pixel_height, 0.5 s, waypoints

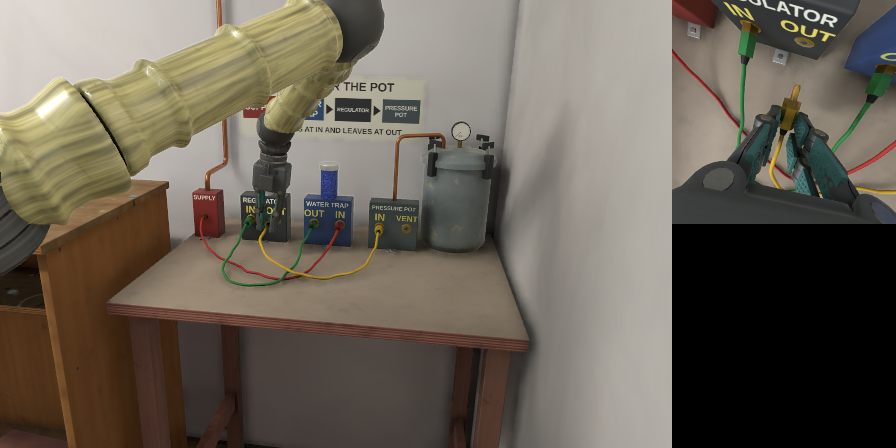R -158 394 1242, -11 99 8, 98 12 -15, 19. Base. Camera 487, 0 31 95, 100 -2 0

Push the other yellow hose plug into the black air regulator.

R268224070501501501481 B500500500
